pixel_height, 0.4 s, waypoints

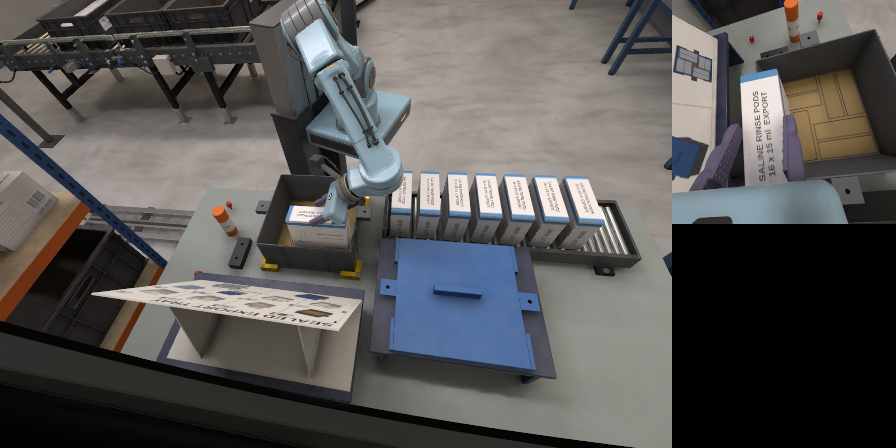R -109 579 485, -77 63 12, 17 2 99, 48. Base. Camera 813, -9 80 59, 99 12 0

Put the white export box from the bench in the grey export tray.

R324218162490500502491 B500500500
